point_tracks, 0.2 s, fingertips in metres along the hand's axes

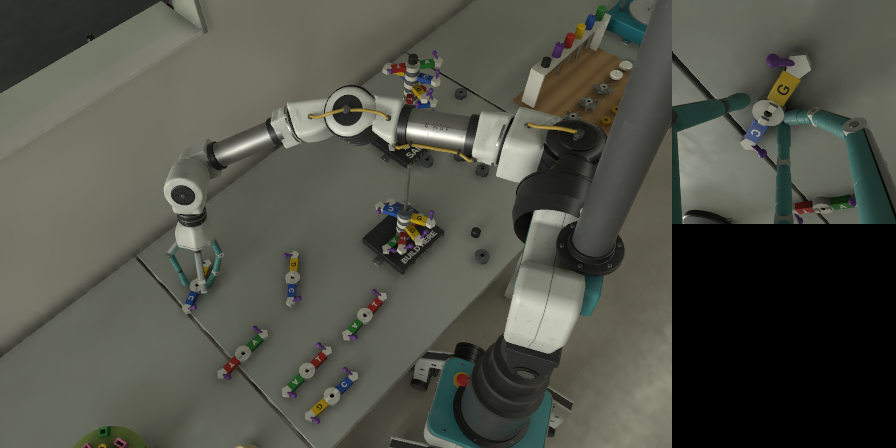R -304 144 1314, -3 76 64, 96 20 -20, 27, tips 0 -47 200, 6 3 200, -6 3 199. Base. Camera 1936, -6 -54 -84
0: (196.8, 247.0, 1.237)
1: (194.1, 282.9, 1.319)
2: (212.8, 287.5, 1.310)
3 thumb: (0.000, -0.047, 0.200)
4 index: (0.006, 0.003, 0.200)
5 middle: (-0.006, 0.003, 0.199)
base: (0.000, 0.000, 0.000)

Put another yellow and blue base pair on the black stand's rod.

0: (196.8, 247.0, 1.237)
1: (194.6, 283.0, 1.319)
2: (212.3, 287.4, 1.310)
3 thumb: (0.000, -0.041, 0.200)
4 index: (0.005, 0.003, 0.200)
